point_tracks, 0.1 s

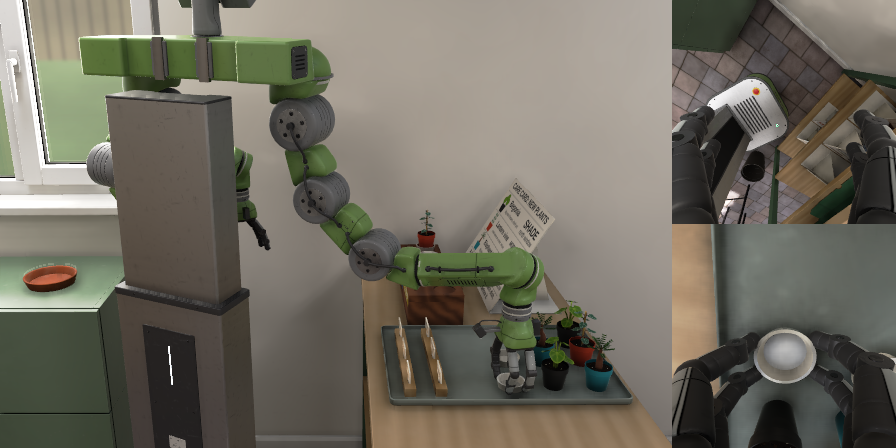R 374 332 1476, 1 95 31, -16 -30 94, 45, tips 18 -29 147, 18 31 147, -18 31 147, -18 -29 147. L -270 73 1981, 1 95 31, 82 -18 54, 126, tips 18 74 147, 18 -74 147, -18 -74 147, -18 74 147. Base. Camera 797, -1 -95 -31
0: (514.3, 327.7, 1.439)
1: (516.7, 386.7, 1.446)
2: (504.6, 371.1, 1.507)
3: (0.018, -0.029, 0.147)
4: (0.018, 0.031, 0.147)
5: (-0.018, 0.031, 0.147)
6: (-0.018, -0.029, 0.147)
10: (238.3, 208.3, 1.944)
11: (262.9, 243.3, 2.020)
12: (217.2, 253.8, 1.941)
13: (0.018, 0.074, 0.147)
14: (0.018, -0.074, 0.147)
15: (-0.018, -0.074, 0.147)
16: (-0.018, 0.074, 0.147)
base: (0.000, 0.000, 0.000)

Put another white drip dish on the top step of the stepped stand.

0: (514.5, 321.3, 1.437)
1: (515.3, 378.3, 1.451)
2: (506.4, 367.0, 1.496)
3: (0.018, -0.016, 0.143)
4: (0.018, 0.012, 0.142)
5: (-0.018, 0.012, 0.142)
6: (-0.018, -0.013, 0.142)
10: (238.4, 208.3, 1.944)
11: (262.9, 243.3, 2.021)
12: (217.3, 253.8, 1.941)
